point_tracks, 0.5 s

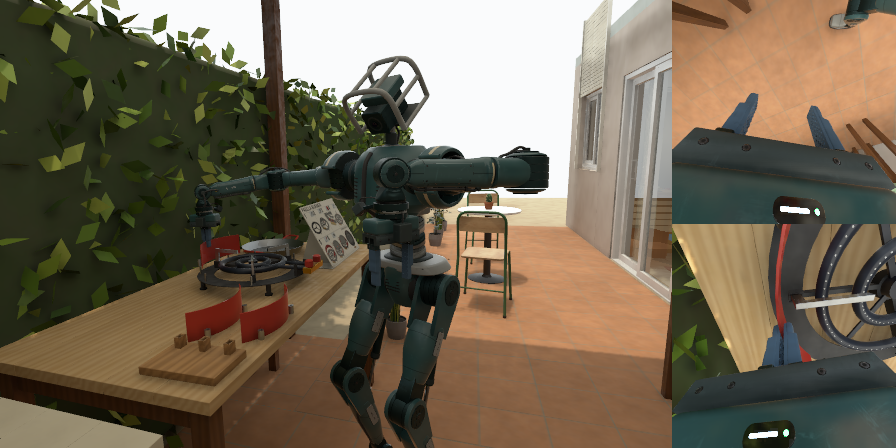R -517 81 1620, 4 99 16, 98 -1 -20, 3. L 114 106 826, 3 99 16, 85 -11 52, 70. Base. Camera 471, -3 -99 -16
0: (203.5, 213.5, 1.601)
1: (203.7, 243.1, 1.622)
2: (208.8, 243.1, 1.617)
10: (390.2, 216.9, 0.807)
11: (407.2, 271.2, 0.849)
12: (373.2, 278.9, 0.802)
base: (0.000, 0.000, 0.000)

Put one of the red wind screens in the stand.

0: (203.9, 216.6, 1.603)
1: (204.3, 246.1, 1.624)
2: (208.9, 246.2, 1.620)
10: (390.4, 216.8, 0.807)
11: (407.3, 271.2, 0.849)
12: (373.3, 278.8, 0.802)
